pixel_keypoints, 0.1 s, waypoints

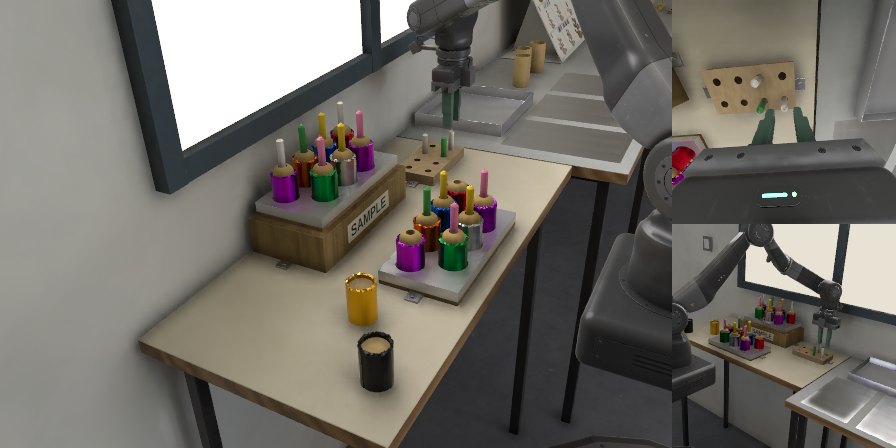R 248 -229 1376, 6 86 50, 52 -46 72, 27. Base. Camera 607, -7 -86 -50

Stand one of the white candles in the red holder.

R615282512609368512618357512 B500500501
